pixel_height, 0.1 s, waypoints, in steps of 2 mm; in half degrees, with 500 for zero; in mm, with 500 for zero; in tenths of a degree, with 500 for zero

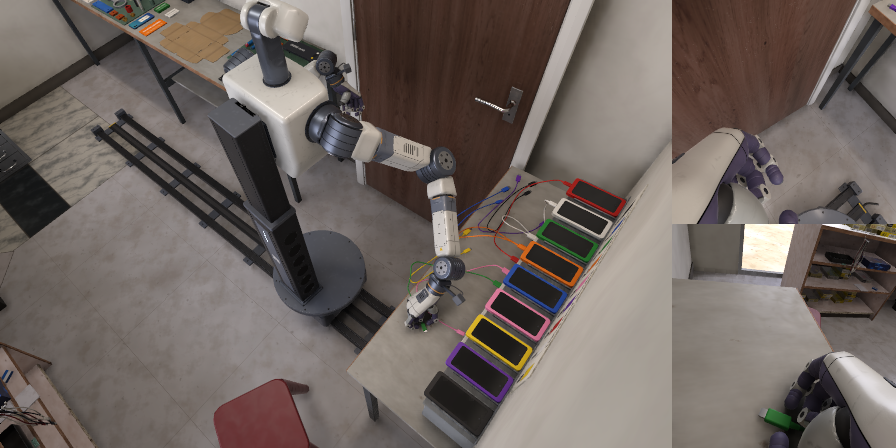R 140 1328 456, 10 93 -36, -96 0 -28, 13, tips 18 27 106, 17 67 108, 7 44 74, -10 40 66, -21 39 59. L -57 1159 1236, -6 74 -67, -76 -46 -45, 14, tips 17 -26 106, 17 -67 108, 7 -43 74, -10 -40 66, -21 -39 60. Base. Camera 2104, -9 84 54, 99 10 0

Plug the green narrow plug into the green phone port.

R422326387500499500493t500505500i501495500m500500499r500500500l500500500 L351116473500500500501t500501501i500500500m500500500r500500500l501500499 B500500500
